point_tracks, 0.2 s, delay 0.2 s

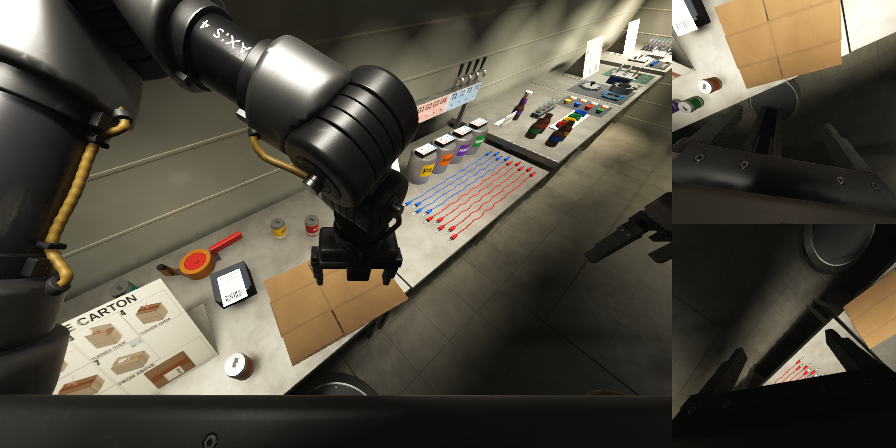R 527 56 404, 0 64 77, -100 0 0, 110. L 31 98 410, 0 64 77, 100 0 0, 110. Base. Head 0 50. Camera 785, 0 -64 -77
0: (713.3, 208.2, 0.312)
1: (663.3, 254.4, 0.404)
2: (591.2, 254.3, 0.404)
10: (357.1, 237.7, 0.318)
11: (387.7, 276.6, 0.410)
12: (316.6, 276.5, 0.410)
base: (0.000, 0.000, 0.000)
head: (0.001, 0.873)

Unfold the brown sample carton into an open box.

0: (725.4, 224.6, 0.306)
1: (641.9, 257.5, 0.414)
2: (599.6, 257.7, 0.404)
10: (350.0, 238.9, 0.330)
11: (366.7, 271.5, 0.429)
12: (324.3, 284.4, 0.411)
head: (-0.001, 0.873)
